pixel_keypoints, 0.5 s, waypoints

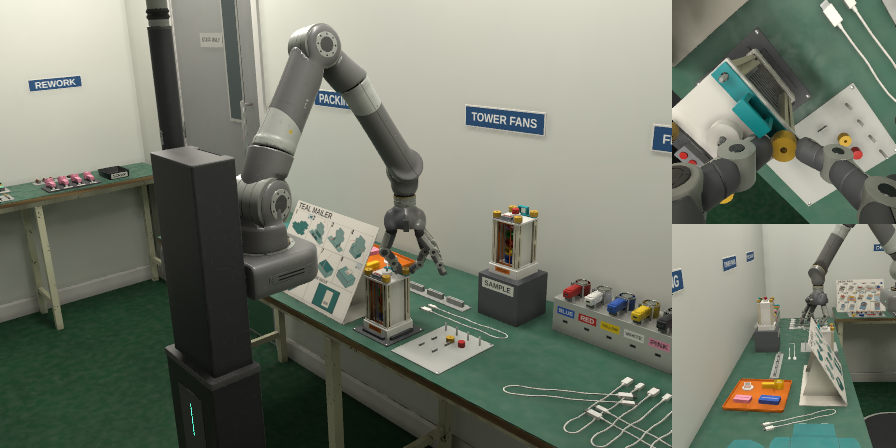R 191 115 1851, 4 95 31, 100 -2 -6, 16, tips 0 -21 175, 30 95 176, 0 18 178, -30 99 175. Base. Camera 881, -4 -95 -31

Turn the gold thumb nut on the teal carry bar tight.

R568499500560563495575558505t500497500i500500500m500502500r500501500 B500500500
